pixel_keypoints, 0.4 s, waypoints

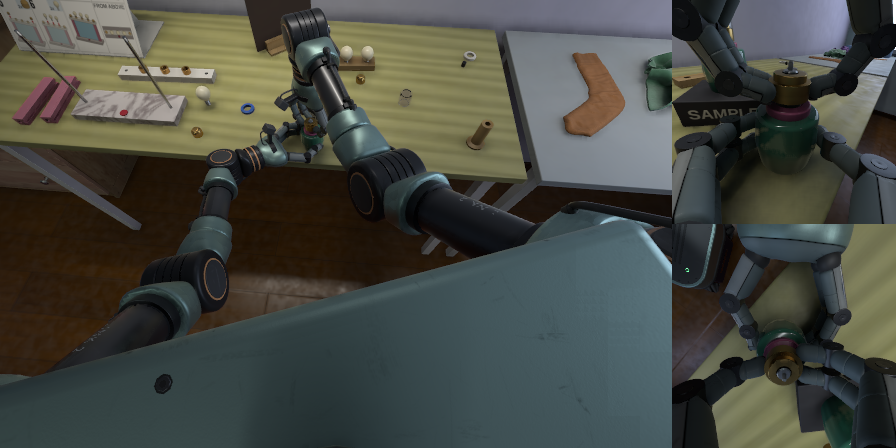R -64 -246 728, -4 39 92, -67 -69 27, 25, tips 0 -23 130, 12 19 131, -12 19 130. L -68 -229 762, 81 -43 40, 57 75 -34, 50, tips 0 36 145, 12 -32 147, -12 -31 146. Base. Camera 630, 0 -41 -91

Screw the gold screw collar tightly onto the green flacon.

R471298502475362504474348503t500513495i500487492m500486493 L433393500480380503467361497t500468490i500527492m500526492
